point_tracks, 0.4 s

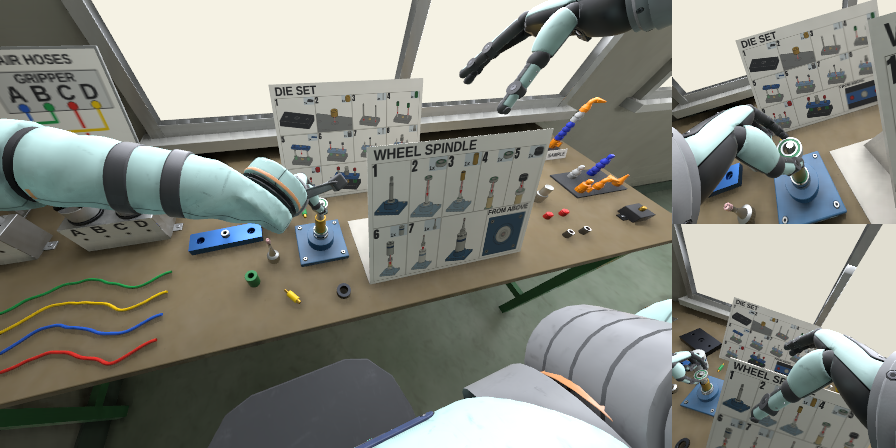R 190 -174 283, -51 56 65, -7 -79 62, 81, tips 13 -10 103, 18 89 104, 3 90 105. L -34 -43 463, 43 38 82, 40 73 -55, 19, tips 13 -18 104, 13 -61 105, 5 -37 55. Base. Head -19 44. Camera 492, 5 -62 -79
0: (609.3, -39.9, 0.205)
1: (506.2, 104.1, 0.252)
2: (467.6, 71.2, 0.314)
3: (0.013, -0.010, 0.103)
4: (0.018, 0.089, 0.104)
5: (0.003, 0.090, 0.105)
10: (282.4, 168.4, 0.365)
11: (321.8, 208.6, 0.452)
12: (315.1, 195.9, 0.474)
13: (0.013, -0.018, 0.104)
14: (0.013, -0.061, 0.105)
15: (0.005, -0.037, 0.055)
base: (0.000, 0.000, 0.000)
head: (-0.330, 0.764)

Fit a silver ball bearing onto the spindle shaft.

0: (609.1, -39.9, 0.205)
1: (506.1, 104.1, 0.253)
2: (467.6, 71.2, 0.315)
10: (284.4, 179.9, 0.384)
11: (320.5, 213.8, 0.476)
12: (316.6, 206.2, 0.489)
13: (0.014, -0.023, 0.103)
14: (0.013, -0.057, 0.104)
